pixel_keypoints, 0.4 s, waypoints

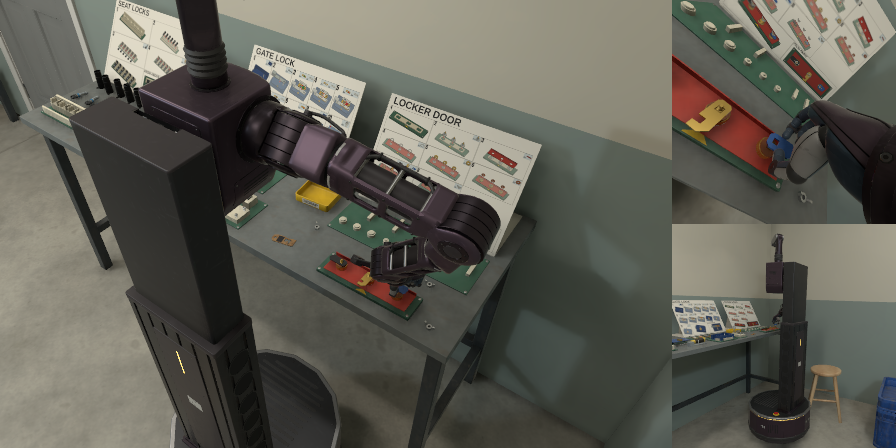R 150 149 1236, 0 73 69, 62 -54 57, 10, tips 15 23 91, 15 53 92, 5 38 53, -8 34 48, -18 34 44. Base. Camera 1803, 0 -73 -68

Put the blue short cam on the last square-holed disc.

R568542502561600504566592499t500507497i502492497m500500500r500500500l501500501 B500500500
